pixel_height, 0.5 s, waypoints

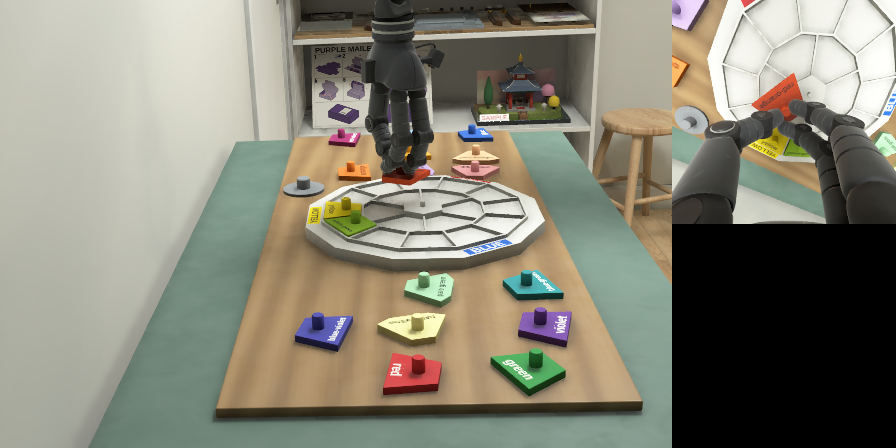R 69 407 1300, -1 100 0, 47 0 -88, 0, tips 0 -12 175, 15 15 178, -15 2 174. Base. Camera 510, -2 36 93, 100 4 0

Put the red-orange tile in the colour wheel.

R413148095501457500500t500509496i500488496m500499499 B500501500
